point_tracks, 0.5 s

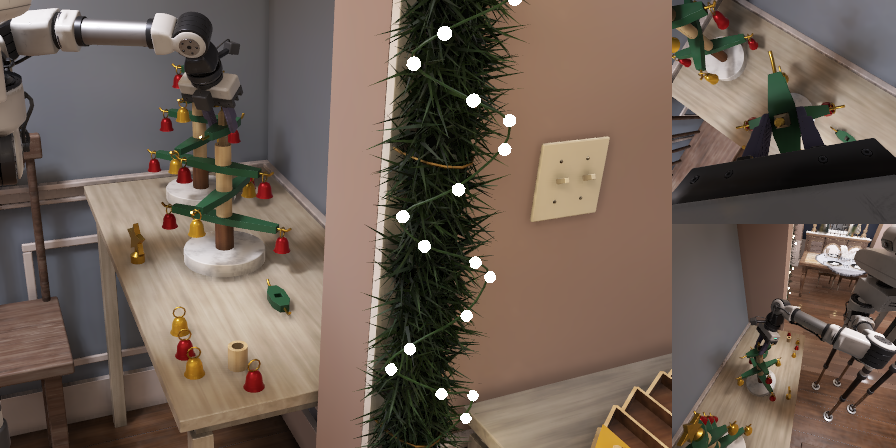R -230 -203 1629, 14 63 77, 93 17 -31, 35. Base. Camera 800, 4 -91 -41
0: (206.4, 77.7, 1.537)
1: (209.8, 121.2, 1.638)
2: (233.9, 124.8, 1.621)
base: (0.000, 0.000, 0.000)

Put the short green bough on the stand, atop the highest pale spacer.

0: (206.8, 90.9, 1.549)
1: (206.6, 132.7, 1.652)
2: (237.9, 137.5, 1.630)
